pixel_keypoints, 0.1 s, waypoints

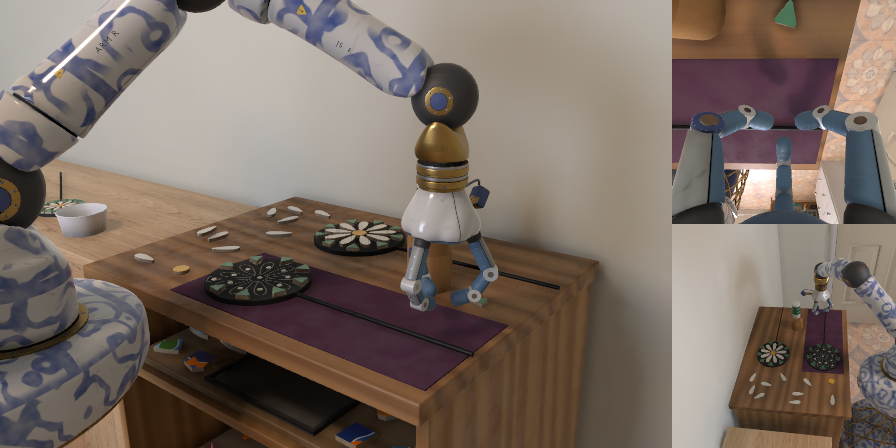R 126 97 825, 2 95 32, 33 29 -90, 27, tips 0 -22 133, 19 11 133, -18 11 133. Base. Camera 391, -3 -95 -31

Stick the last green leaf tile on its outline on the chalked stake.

R645468528635591530649615524t500500500i500500500m500499499 B500500500
